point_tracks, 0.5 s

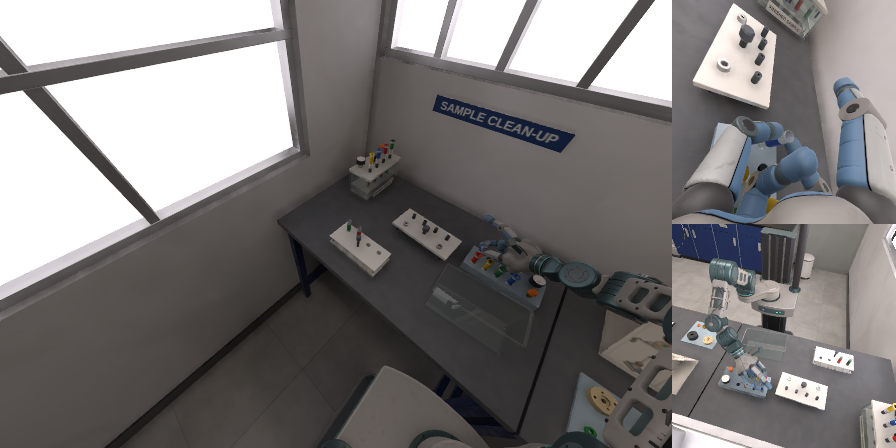R 529 71 778, -22 -24 95, 96 -20 17, 10, tips 0 -14 157, 94 0 158, 0 15 158, 24 0 98. Base. Camera 733, 0 -65 -76
0: (522.2, 256.7, 0.664)
1: (483.6, 244.5, 0.775)
2: (491.0, 242.6, 0.780)
3: (0.000, -0.014, 0.157)
4: (0.094, 0.000, 0.158)
5: (0.000, 0.015, 0.158)
6: (0.024, 0.000, 0.098)
base: (0.000, 0.000, 0.000)

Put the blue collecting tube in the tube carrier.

0: (529.0, 247.2, 0.630)
1: (488.5, 235.7, 0.741)
2: (493.5, 234.3, 0.745)
3: (0.000, -0.007, 0.154)
4: (0.093, 0.000, 0.157)
5: (0.000, 0.001, 0.151)
6: (0.023, 0.000, 0.098)
